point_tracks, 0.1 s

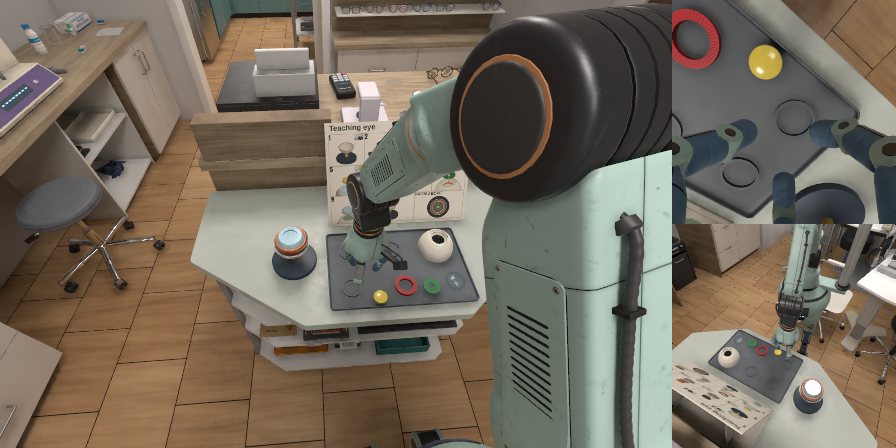R 64 106 718, 0 65 76, -97 17 -15, 44, tips 0 -30 147, 25 15 147, -26 15 147. Base. Camera 718, 0 -65 -76
0: (365.9, 236.4, 0.627)
1: (375.0, 265.5, 0.722)
2: (349.0, 270.7, 0.713)
3: (0.000, -0.030, 0.147)
4: (0.025, 0.015, 0.147)
5: (-0.026, 0.015, 0.147)
base: (0.000, 0.000, 0.000)

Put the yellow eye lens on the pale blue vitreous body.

0: (370.7, 241.4, 0.630)
1: (379.9, 271.5, 0.722)
2: (352.5, 273.2, 0.719)
3: (0.000, -0.031, 0.147)
4: (0.026, 0.015, 0.147)
5: (-0.027, 0.015, 0.147)
